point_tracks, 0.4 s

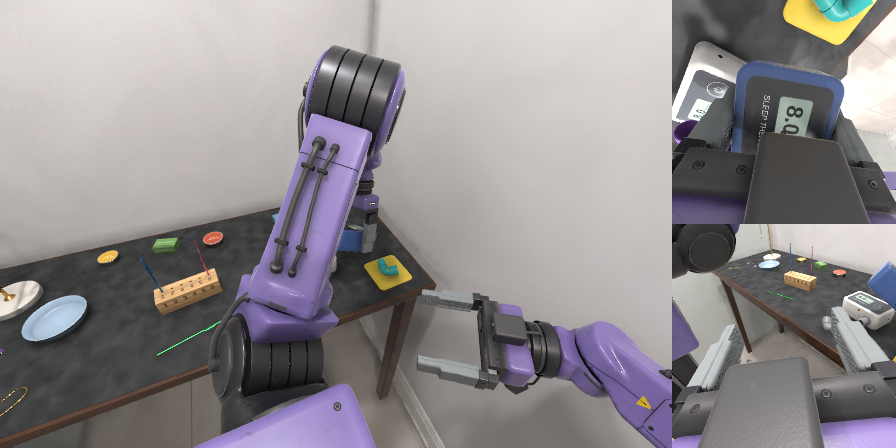R 135 154 415, -95 -8 29, 26 -68 68, 94. L 43 40 700, -7 94 34, 65 30 -70, 84. Camera 586, 0 -78 -63
0: (519.9, 343.8, 0.380)
1: (425.0, 367.0, 0.377)
2: (428.3, 294.1, 0.454)
10: (357.1, 192.2, 0.659)
11: (367.5, 246.9, 0.663)
12: (338.5, 232.4, 0.736)

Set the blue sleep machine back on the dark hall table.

0: (519.8, 343.8, 0.380)
1: (424.9, 367.1, 0.376)
2: (428.2, 294.1, 0.454)
10: (342.4, 173.8, 0.725)
11: (356.6, 219.1, 0.765)
12: (340.0, 203.7, 0.834)
